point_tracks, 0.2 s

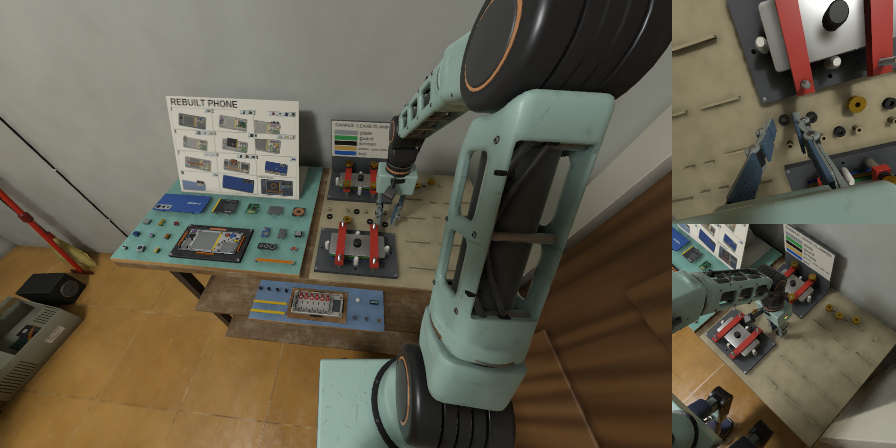R 156 -18 729, 0 66 75, -99 -8 7, 31. Base. Head 0 49. Camera 559, 0 -66 -75
0: (392.7, 187.1, 0.639)
1: (394.0, 217.7, 0.727)
2: (377.2, 216.5, 0.731)
base: (0.000, 0.000, 0.000)
head: (0.000, 0.854)

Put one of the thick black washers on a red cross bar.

0: (392.1, 189.3, 0.645)
1: (393.5, 219.5, 0.733)
2: (376.9, 218.2, 0.737)
